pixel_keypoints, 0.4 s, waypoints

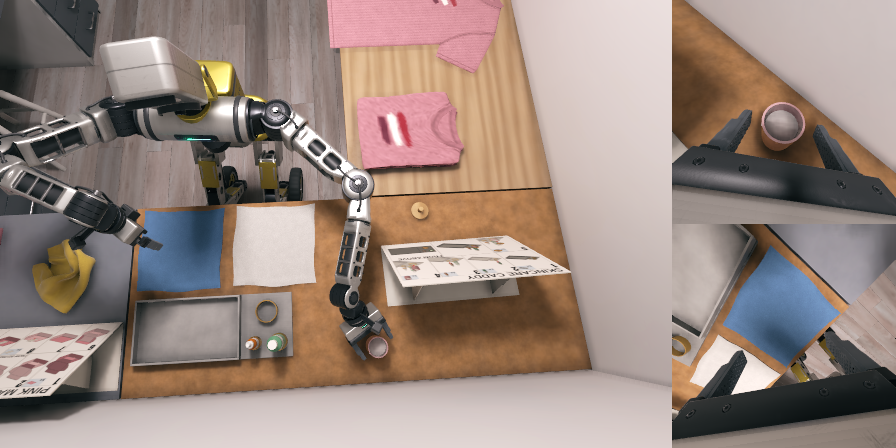R -511 23 917, -1 25 97, -81 -57 14, 110. L 113 344 998, 44 76 47, -81 57 -16, 86. Base. Camera 1123, 1 -25 -97

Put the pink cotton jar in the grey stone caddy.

R278494500323533500287491500 L526649518527706517558670518 B500500499
